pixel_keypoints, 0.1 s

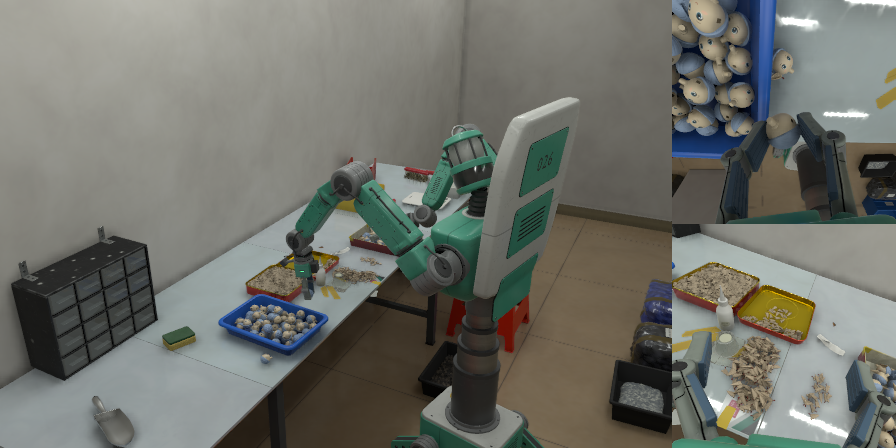R 151 32 2469, -87 28 41, 29 -38 88, 116. L -93 245 2201, 13 91 38, 23 -40 88, 29. Base. Camera 1346, -1 -92 -39

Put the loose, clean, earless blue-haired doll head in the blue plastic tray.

R565498500 L455562488460604486457612491 B500500500
